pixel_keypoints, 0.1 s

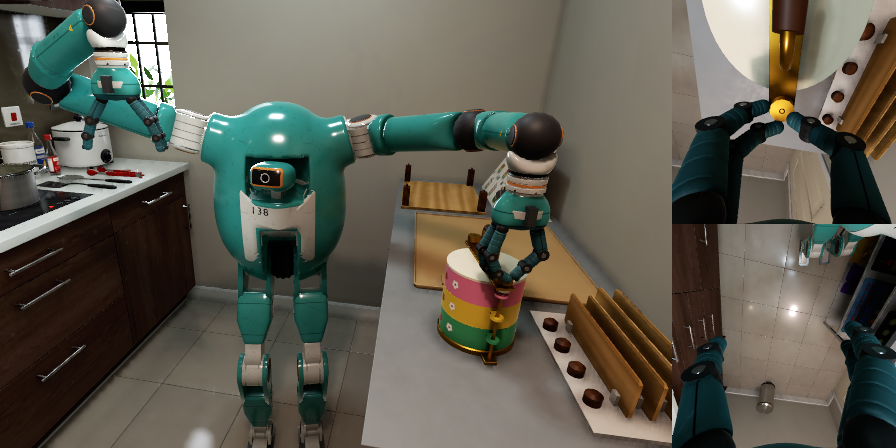R -436 -167 852, -3 93 36, 100 0 8, 126, tips 0 -75 146, 12 74 147, -12 74 147. L 298 86 709, -2 94 35, 100 2 0, 9, tips 0 11 141, 12 -23 146, -12 -7 142. Base. Camera 519, 3 -93 -36

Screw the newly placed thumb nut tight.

R280287500253377500326379500 L683476504684574505656574504t500512504i500497500m500483504 B500500500
